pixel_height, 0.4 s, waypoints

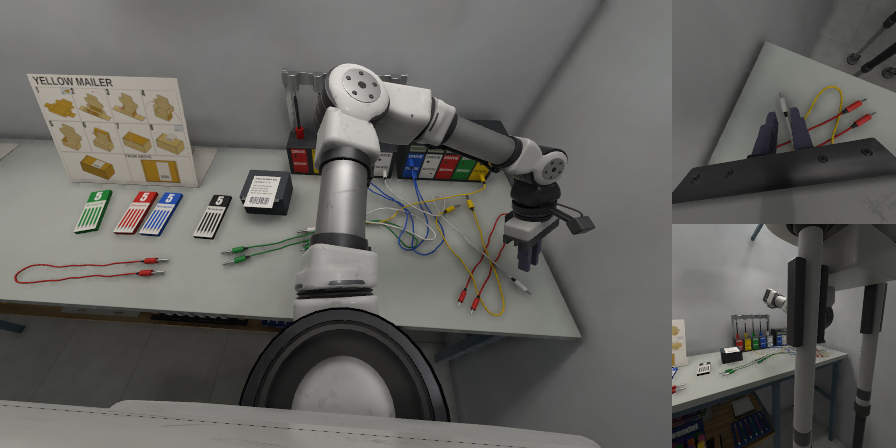R 423 501 259, 27 86 -43, -84 -1 -55, 19. Base. Head 4 54. Camera 585, 0 81 59, 100 0 0

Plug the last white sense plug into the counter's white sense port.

R521277031500493499500 B500500500 E499500
